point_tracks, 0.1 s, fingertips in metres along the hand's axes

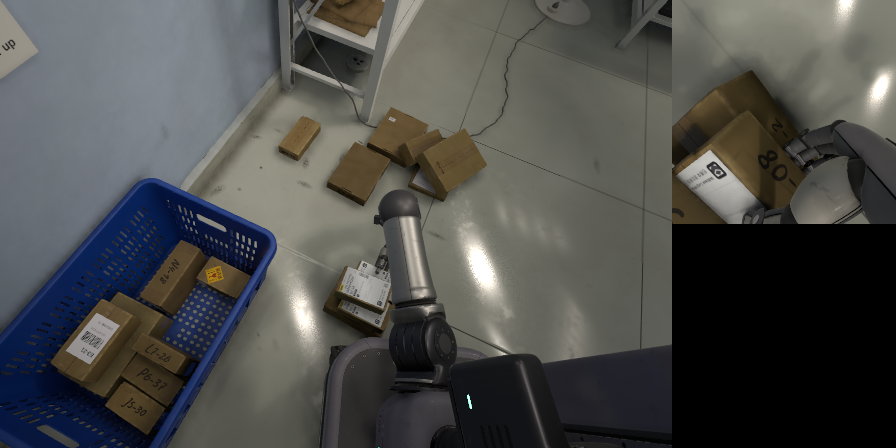R 124 153 1068, -44 82 -37, -7 38 92, 47, tips 13 8 104, 17 67 105, 3 68 105, -11 68 102. Base. Camera 1104, 10 -45 -89
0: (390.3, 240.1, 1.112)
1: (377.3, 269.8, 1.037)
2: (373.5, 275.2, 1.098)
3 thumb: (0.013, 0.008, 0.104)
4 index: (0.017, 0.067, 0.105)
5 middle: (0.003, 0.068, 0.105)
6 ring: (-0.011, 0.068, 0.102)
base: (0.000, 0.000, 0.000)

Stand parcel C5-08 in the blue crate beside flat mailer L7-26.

0: (392.5, 235.7, 1.117)
1: (379.2, 265.6, 1.049)
2: (376.2, 270.0, 1.097)
3 thumb: (0.014, 0.024, 0.102)
4 index: (0.017, 0.057, 0.104)
5 middle: (0.003, 0.061, 0.104)
6 ring: (-0.010, 0.066, 0.102)
